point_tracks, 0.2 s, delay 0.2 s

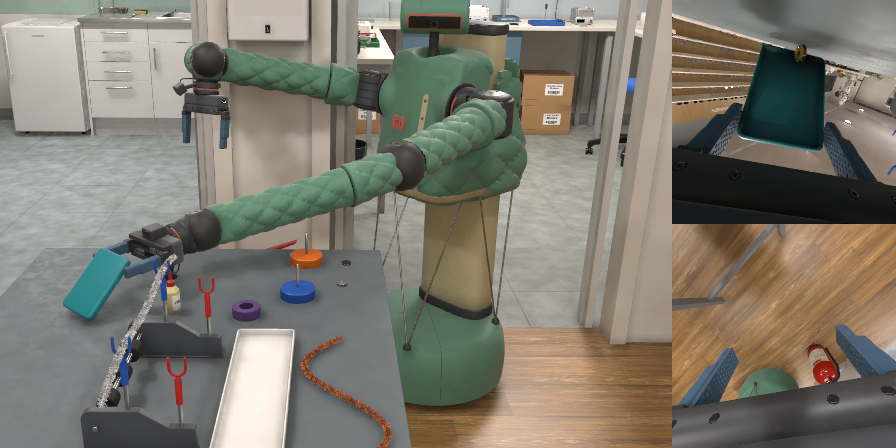R -340 -214 1948, -8 98 21, -87 -17 47, 110. L -417 76 1417, -65 30 -70, 76 24 -60, 89. Camera 654, 1 -94 -35
0: (205.6, 93.5, 1.923)
1: (223.6, 143.3, 1.917)
2: (184.2, 137.5, 1.978)
10: (165.1, 242.9, 1.502)
11: (131.3, 271.0, 1.385)
12: (97.3, 255.5, 1.450)

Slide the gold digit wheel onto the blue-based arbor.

0: (205.4, 93.4, 1.923)
1: (223.4, 143.2, 1.918)
2: (184.1, 137.3, 1.979)
10: (173.8, 236.0, 1.506)
11: (138.9, 266.4, 1.396)
12: (108.4, 252.2, 1.456)
